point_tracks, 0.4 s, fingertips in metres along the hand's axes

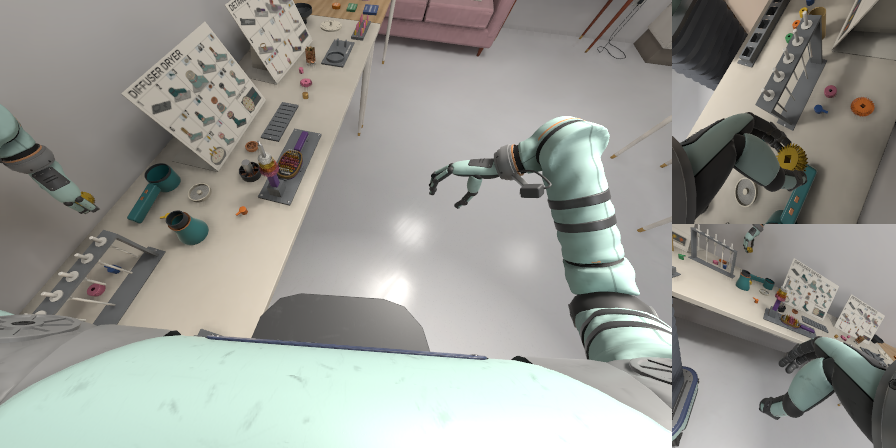R 251 -62 512, -17 63 76, -78 -56 28, 48, tips 13 9 104, 18 69 105, 3 70 105. L -615 -54 538, -44 22 87, -68 -72 -16, 36, tips 13 -13 105, 18 -61 105, 4 -62 106. Base. Camera 629, 0 -46 -89
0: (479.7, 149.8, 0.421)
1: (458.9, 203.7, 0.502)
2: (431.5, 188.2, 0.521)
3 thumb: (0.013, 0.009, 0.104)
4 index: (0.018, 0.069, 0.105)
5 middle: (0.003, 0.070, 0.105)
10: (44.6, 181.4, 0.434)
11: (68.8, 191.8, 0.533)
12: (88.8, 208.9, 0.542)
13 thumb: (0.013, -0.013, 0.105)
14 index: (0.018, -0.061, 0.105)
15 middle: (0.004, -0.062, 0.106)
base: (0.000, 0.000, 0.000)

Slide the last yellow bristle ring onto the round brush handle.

0: (479.6, 149.8, 0.420)
1: (458.9, 203.8, 0.502)
2: (431.4, 188.2, 0.521)
10: (80.2, 152.4, 0.424)
11: (102.8, 176.9, 0.525)
12: (120.8, 186.4, 0.533)
13 thumb: (0.014, -0.034, 0.100)
14 index: (0.017, -0.048, 0.102)
15 middle: (0.004, -0.053, 0.103)
